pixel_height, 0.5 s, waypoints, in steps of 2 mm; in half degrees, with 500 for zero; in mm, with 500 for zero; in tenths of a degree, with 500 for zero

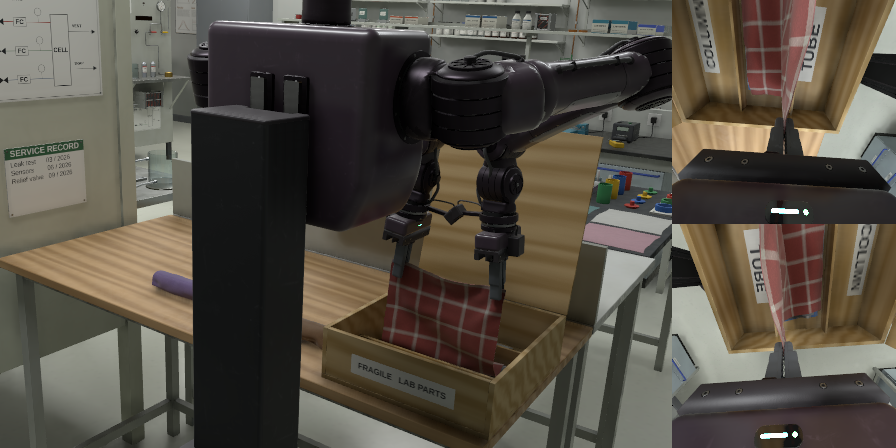R 322 479 1250, 7 100 -6, 57 1 82, 2. L 150 486 1371, -11 99 6, -57 -1 -82, 2. Base. Camera 1544, 1 28 96, 100 -4 0

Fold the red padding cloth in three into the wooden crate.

R501285533495496503498 L403266529495496503498 B500500500
